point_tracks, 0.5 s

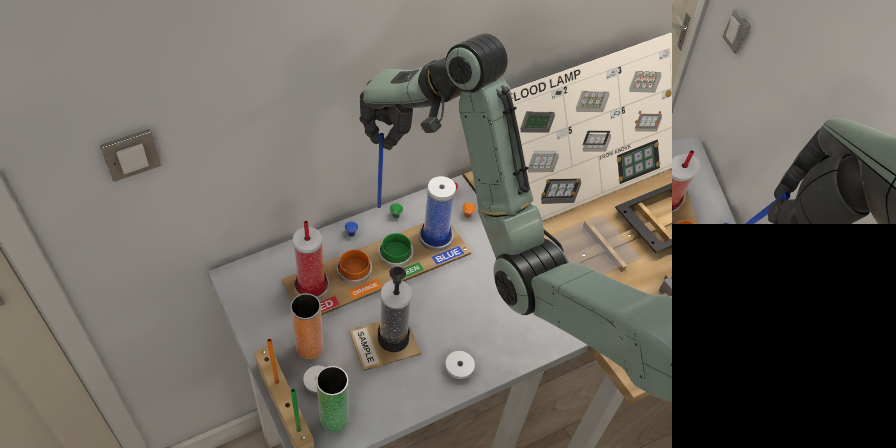R 82 -148 1363, -4 58 81, -83 -48 30, 0, tips 19 47 149, 21 70 150, 8 53 78, -13 51 69. Camera 1339, -2 -61 -79
0: (389.5, 87.3, 1.266)
1: (387.5, 140.0, 1.360)
2: (377.7, 134.8, 1.366)
3: (0.019, 0.047, 0.149)
4: (0.021, 0.070, 0.150)
5: (0.008, 0.053, 0.078)
6: (-0.013, 0.051, 0.069)

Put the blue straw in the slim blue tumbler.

0: (454.9, 57.7, 1.269)
1: (448.5, 112.0, 1.364)
2: (438.6, 106.8, 1.370)
3: (0.020, 0.055, 0.147)
4: (0.022, 0.063, 0.148)
